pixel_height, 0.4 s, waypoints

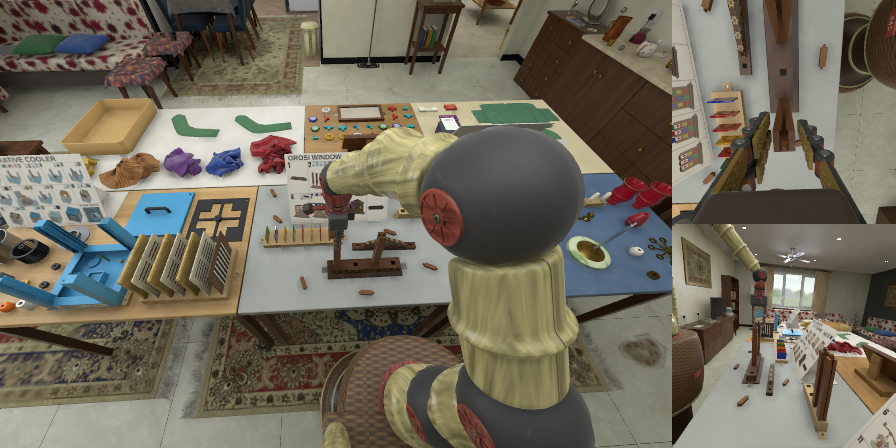R 7 699 434, 1 100 0, 6 0 -100, 36. Base. Camera 915, 0 81 58, 100 0 0

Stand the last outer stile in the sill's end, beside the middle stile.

R339227282 B500500500
